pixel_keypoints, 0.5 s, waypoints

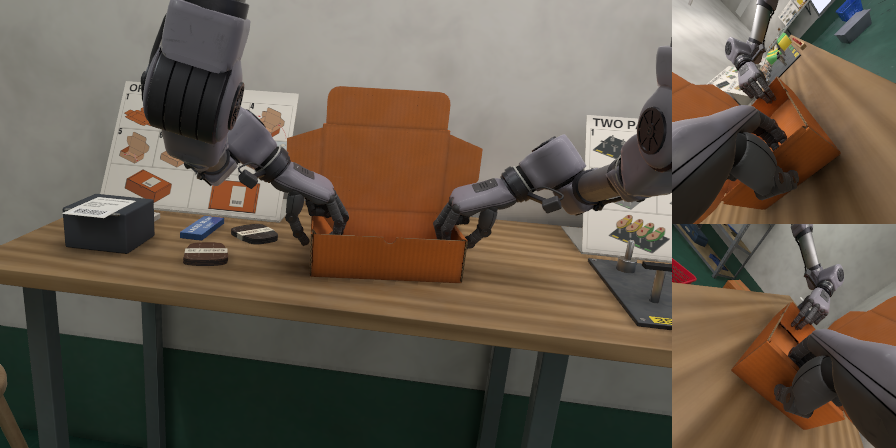R 213 41 1029, -27 85 46, -96 -24 -12, 4, tips 15 40 121, 22 59 123, 5 59 123, -12 44 57, -28 40 51. L -33 24 1014, 8 89 46, -100 9 -1, 33, tips 15 -26 123, 23 -74 125, 5 -74 125, -11 -40 63, -27 -38 57. Base. Camera 371, 6 -95 -29

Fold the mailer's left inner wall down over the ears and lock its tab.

R642455501622545499612542499t503517493i500492497m500493497r500499499l500500500 L476427500464522499489521501t500496500i500507500m500505499r500500500l500500500 B500500500
